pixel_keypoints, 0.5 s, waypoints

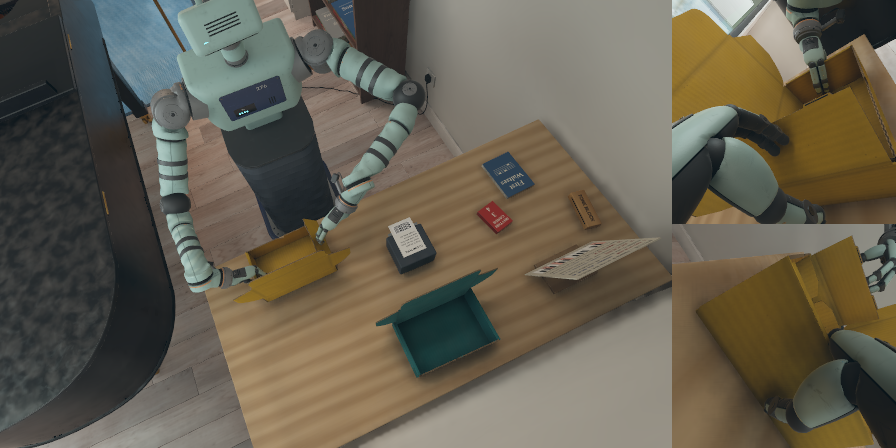R -247 187 1296, 40 51 76, 86 -50 -11, 4, tips 11 32 103, 18 48 104, 4 49 105. L -24 22 1220, -9 43 90, 63 -68 39, 61, tips 13 -3 105, 18 -78 106, 3 -76 105. Base. Camera 1250, -11 -39 -92

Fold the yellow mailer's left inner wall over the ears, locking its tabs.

R403562506423587505426583506t504517492i499491496m500496498 L485505543491528530474541538t500491500i500507500m500510500
